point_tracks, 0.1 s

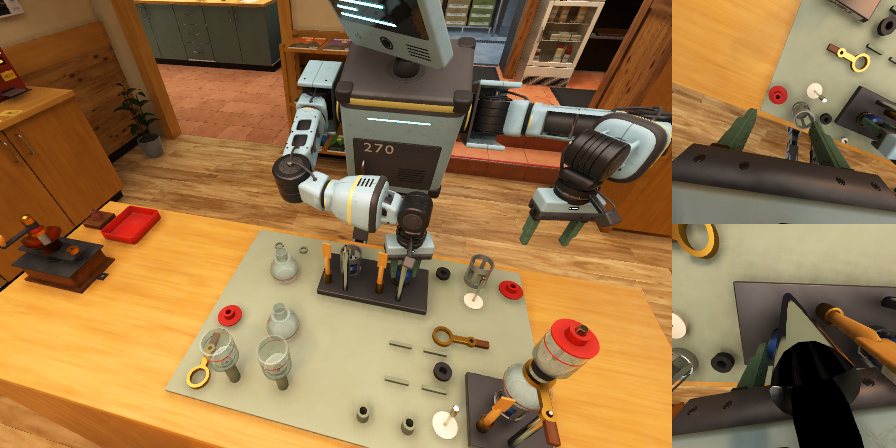R 178 127 856, 1 74 68, -100 2 -1, 42. L 455 33 707, 1 74 67, -100 -3 5, 74. Base. Camera 750, -1 -73 -68
0: (408.8, 239.1, 0.775)
1: (414.1, 270.8, 0.856)
2: (390.7, 271.3, 0.855)
10: (570.2, 194.0, 0.626)
11: (521.8, 237.2, 0.710)
12: (565.9, 238.7, 0.705)
base: (0.000, 0.000, 0.000)

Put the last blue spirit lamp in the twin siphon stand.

0: (408.4, 239.9, 0.776)
1: (411.9, 271.5, 0.857)
2: (392.2, 272.0, 0.857)
10: (570.3, 194.1, 0.626)
11: (521.9, 237.3, 0.710)
12: (566.0, 238.8, 0.705)
